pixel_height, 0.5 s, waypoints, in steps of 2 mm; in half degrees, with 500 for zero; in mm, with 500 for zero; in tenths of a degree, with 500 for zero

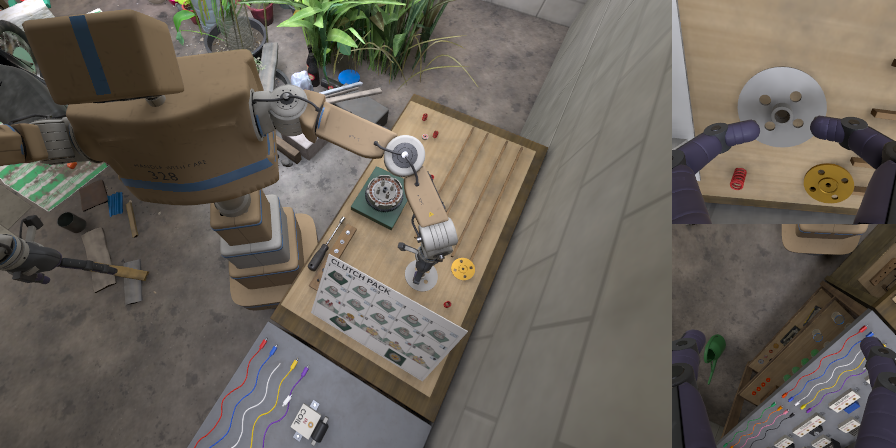R -598 687 176, 0 100 0, 99 0 13, 126, tips 0 -74 146, 0 74 147. L 226 1039 281, 0 100 0, 34 0 94, 38, tips 0 28 131, 0 -26 130. Base. Camera 1961, -4 92 39, 100 4 0

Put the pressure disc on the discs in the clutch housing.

R076274637 L422272449500493499501t500501499i500500500 B500500500
